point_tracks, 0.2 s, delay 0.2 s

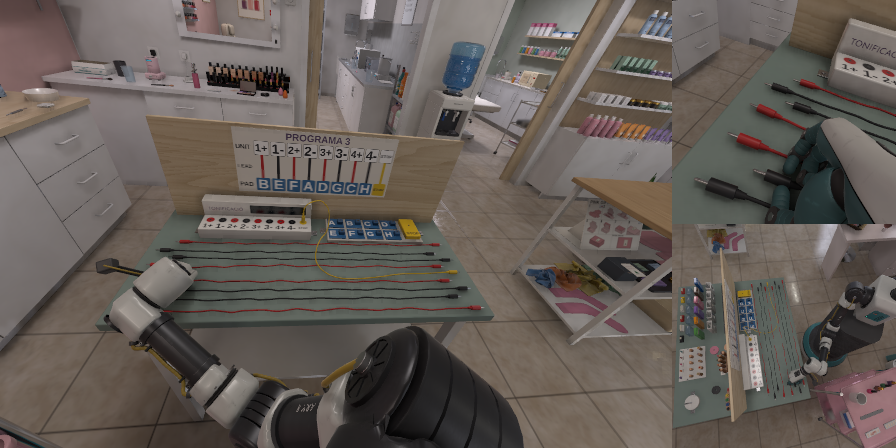R -436 173 651, -51 70 50, -8 -62 78, 5, tips 18 32 106, 18 62 108, 6 43 74, -10 41 66, -22 39 60. Base. Head -62 34. Camera 574, 11 -79 -60
0: (172.0, 261.4, 0.591)
1: (160.6, 295.2, 0.641)
2: (165.0, 287.1, 0.661)
3: (0.018, 0.032, 0.106)
4: (0.018, 0.062, 0.108)
5: (0.006, 0.043, 0.074)
6: (-0.010, 0.041, 0.066)
7: (-0.022, 0.039, 0.060)
base: (0.000, 0.000, 0.000)
head: (-1.090, 0.593)

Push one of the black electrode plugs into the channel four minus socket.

0: (172.1, 262.7, 0.593)
1: (161.0, 296.2, 0.643)
2: (165.1, 288.6, 0.662)
3: (0.017, 0.030, 0.106)
4: (0.019, 0.054, 0.108)
6: (-0.010, 0.041, 0.065)
